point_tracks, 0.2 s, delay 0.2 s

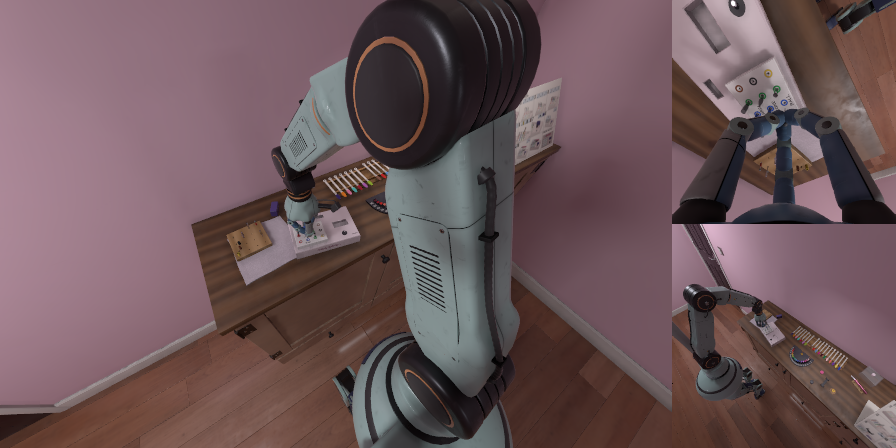R -89 19 673, 0 62 79, -60 63 -49, 0, tips 0 -5 146, 7 4 146, -7 4 146. Base. Head -31 52. Camera 645, 0 -62 -78
0: (300.6, 201.6, 0.579)
1: (307.5, 227.1, 0.678)
2: (303.1, 231.4, 0.668)
3: (0.000, -0.005, 0.146)
4: (0.007, 0.004, 0.146)
5: (-0.007, 0.004, 0.146)
base: (0.000, 0.000, 0.000)
head: (-0.548, 0.899)

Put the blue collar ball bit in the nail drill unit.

0: (301.0, 202.4, 0.583)
1: (307.8, 227.7, 0.682)
2: (303.4, 231.9, 0.672)
3: (0.000, 0.002, 0.142)
4: (-0.004, -0.002, 0.140)
5: (0.003, -0.001, 0.140)
